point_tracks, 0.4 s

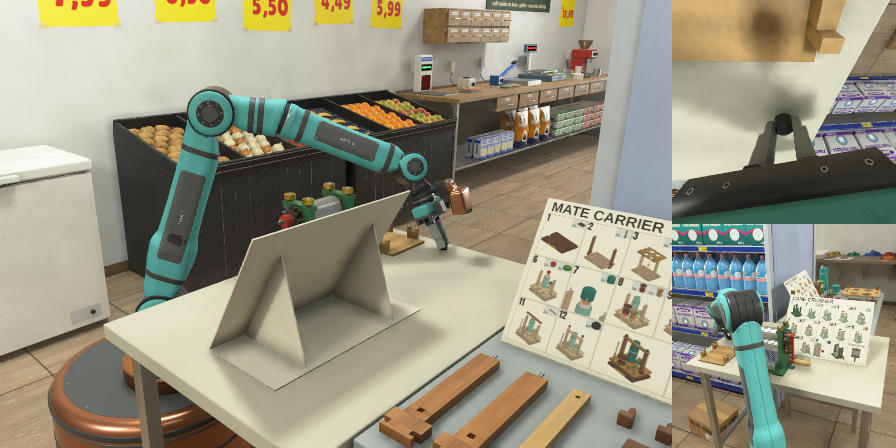R 295 51 1607, 41 91 6, 48 -27 84, 23. Base. Camera 1401, 0 -95 -31
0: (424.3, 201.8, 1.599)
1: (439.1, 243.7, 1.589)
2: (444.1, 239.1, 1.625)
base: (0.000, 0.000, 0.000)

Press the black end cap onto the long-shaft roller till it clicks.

0: (424.9, 189.3, 1.589)
1: (441.2, 230.2, 1.588)
2: (443.5, 228.1, 1.605)
